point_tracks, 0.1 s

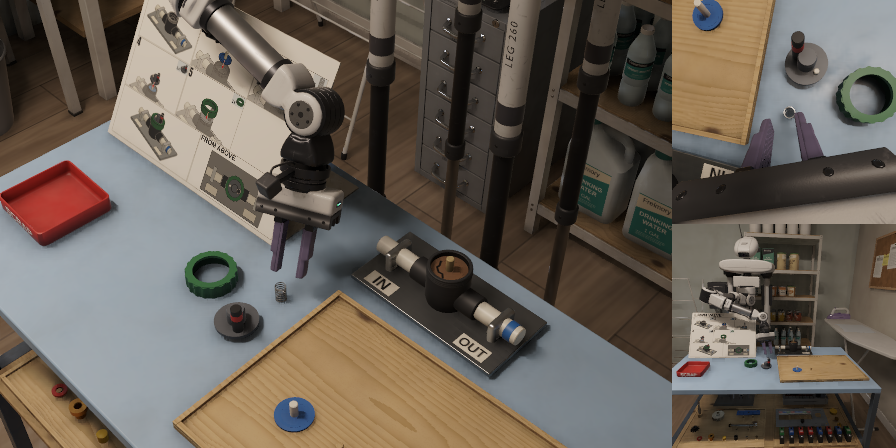R -66 59 1335, -17 94 31, -93 -25 26, 28. Base. Camera 1018, -1 -73 -69
0: (301.5, 184.0, 1.298)
1: (304.0, 268.7, 1.329)
2: (273.2, 259.9, 1.341)
base: (0.000, 0.000, 0.000)

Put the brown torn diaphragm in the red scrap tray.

0: (330.3, 167.6, 1.284)
1: (335.0, 252.9, 1.316)
2: (305.5, 247.2, 1.324)
